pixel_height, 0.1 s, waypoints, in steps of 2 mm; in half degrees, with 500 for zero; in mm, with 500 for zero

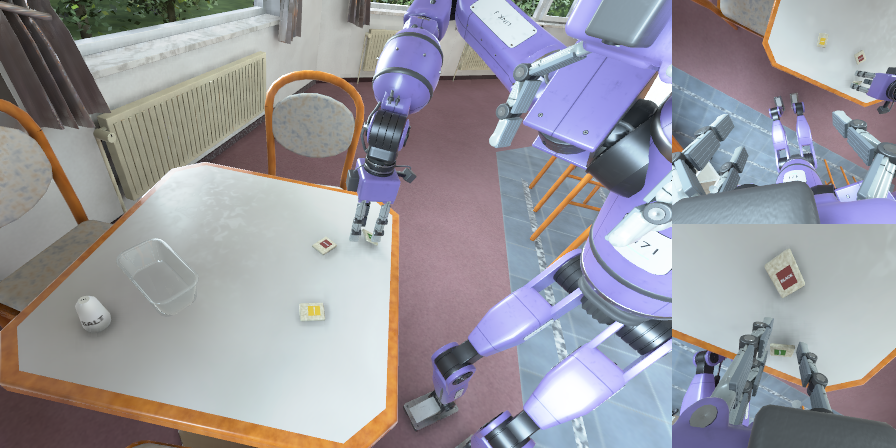R 137 509 586, 1 100 0, -9 0 100, 43. L 220 137 245, -1 100 0, -44 0 90, 128. Camera 1347, 9 65 75, 99 -13 0

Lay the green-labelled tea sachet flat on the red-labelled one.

R349231419500555500499 L556182605500500499500
